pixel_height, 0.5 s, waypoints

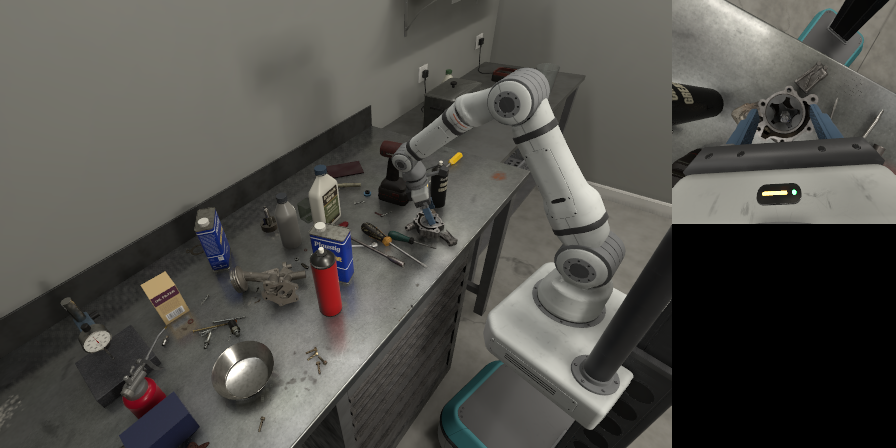R 238 782 957, 37 93 -8, -17 -2 -99, 73. Base. Camera 853, -6 64 77, 100 10 0

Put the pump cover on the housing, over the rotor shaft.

R424178217498488504527
